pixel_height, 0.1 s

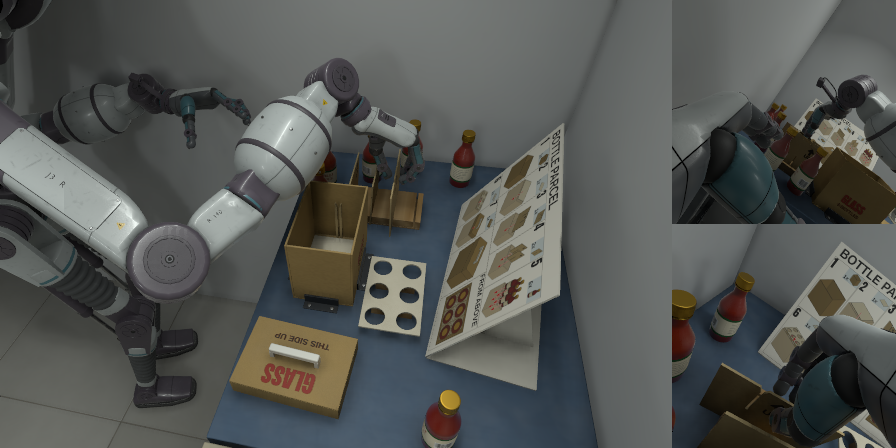R 111 653 790, 8 100 -2, 97 -8 -21, 15, tips 21 40 153, 30 75 155, 6 76 154. L -312 631 946, 47 28 -84, -88 24 -41, 119, tips 21 13 152, 30 -130 154, 6 -130 154. Camera 776, -2 72 70, 100 3 0

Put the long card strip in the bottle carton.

R395171123500500500493t500503500i500494499m500496500 L216128144
